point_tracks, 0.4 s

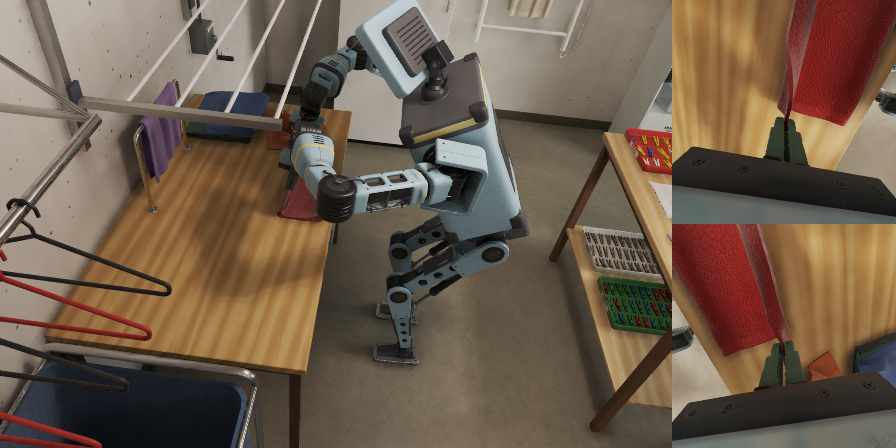R -130 -282 1863, -30 68 67, -94 -31 -11, 6. L -147 -124 1696, -31 68 67, 95 30 13, 3. Base. Camera 1994, 6 -72 -69
0: (307.2, 115.2, 1.783)
1: (301.7, 144.1, 1.865)
2: (294.8, 141.7, 1.862)
10: (298.9, 156.0, 1.615)
11: (292.6, 185.6, 1.697)
12: (285.7, 183.3, 1.694)
base: (0.000, 0.000, 0.000)

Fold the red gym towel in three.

0: (306.3, 115.5, 1.784)
1: (301.0, 144.4, 1.867)
2: (293.7, 141.9, 1.864)
10: (297.8, 156.4, 1.616)
11: (291.2, 185.8, 1.698)
12: (285.1, 183.8, 1.695)
base: (-0.015, 0.000, 0.000)
